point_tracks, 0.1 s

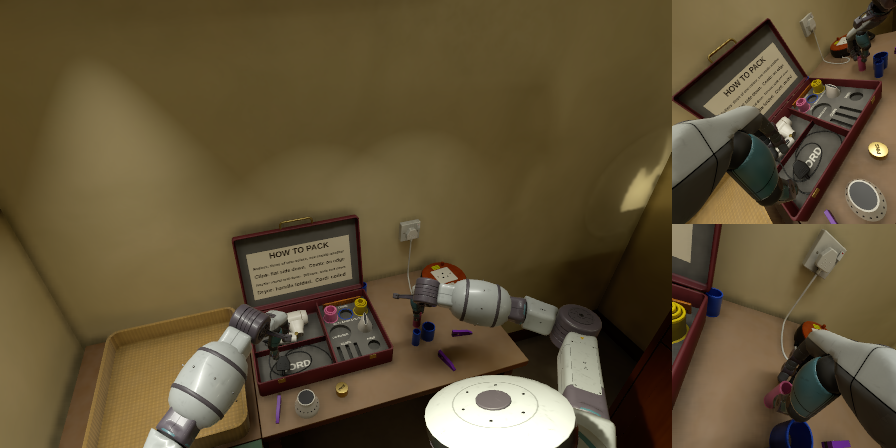R 311 342 1564, 3 83 56, 23 -55 80, 20, tips 22 39 153, 30 80 154, 5 79 155. L -177 376 1262, 2 82 57, -17 56 -81, 47, tips 21 -24 154, 30 -91 155, 6 -92 154. Base. Camera 1249, -3 -82 -57
0: (418.6, 289.0, 1.497)
1: (415.6, 315.9, 1.548)
2: (416.3, 308.2, 1.580)
3: (0.022, 0.039, 0.153)
4: (0.030, 0.080, 0.154)
5: (0.005, 0.079, 0.155)
10: (274.0, 317.6, 1.194)
11: (274.8, 353.4, 1.235)
12: (280.9, 335.9, 1.290)
13: (0.021, -0.024, 0.154)
14: (0.030, -0.091, 0.155)
15: (0.006, -0.092, 0.154)
base: (0.000, 0.000, 0.000)

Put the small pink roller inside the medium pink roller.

0: (416.7, 283.4, 1.481)
1: (413.8, 309.2, 1.539)
2: (414.3, 304.4, 1.559)
3: (0.023, 0.046, 0.151)
4: (0.030, 0.076, 0.154)
5: (0.006, 0.074, 0.153)
15: (0.006, -0.093, 0.154)
